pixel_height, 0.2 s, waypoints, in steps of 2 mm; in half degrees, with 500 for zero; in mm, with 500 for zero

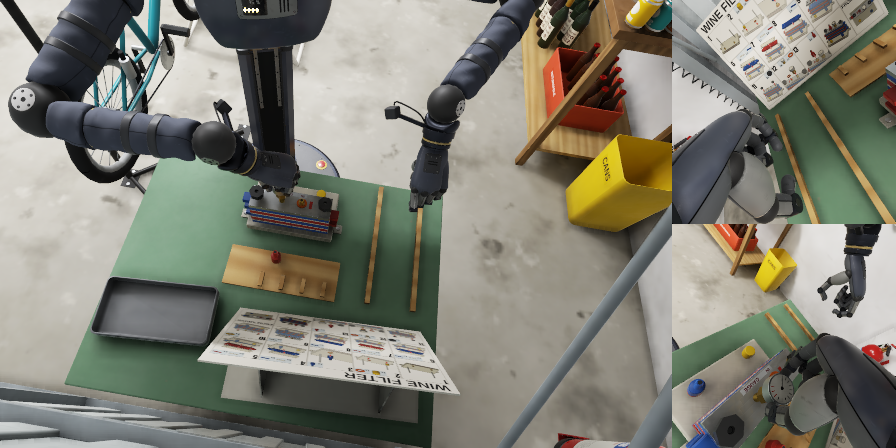R -64 776 465, 1 100 0, 98 -1 21, 19, tips 16 23 125, 15 70 125, 6 45 63, -10 43 56, -22 42 51. L 235 799 462, 0 100 0, 14 0 99, 18, tips 17 -24 106, 17 -70 108, 7 -44 74, -10 -40 66, -21 -39 60. Camera 1751, 7 90 44, 100 -8 0

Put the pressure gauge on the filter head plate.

R280185487500500502485t500518496i502483496m500500500r500499501l500500500 L411196476500500501501t500500500i500499500m500500500r500500500l500500500
